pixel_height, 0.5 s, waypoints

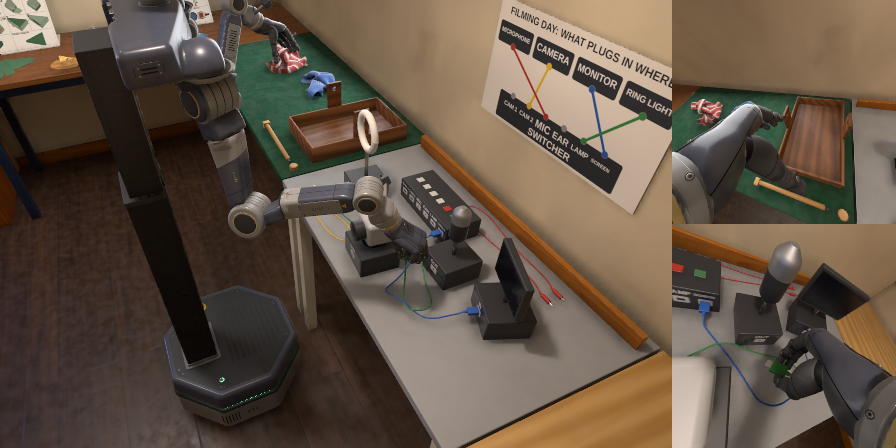R 171 884 865, -4 99 11, 98 6 -20, 14, tips 15 33 124, 23 62 125, 5 62 124, -10 43 55, -22 42 51. L -177 649 1601, 36 91 -21, -51 0 -86, 96, tips 15 12 123, 21 -106 124, 4 -106 125, -13 -107 122, -28 -104 102. Base. Camera 1011, -1 67 75, 100 1 0

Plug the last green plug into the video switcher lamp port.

R407255125500500500486t504536482i498480491m500482491r500500500l501499501 L287053360 B536485500
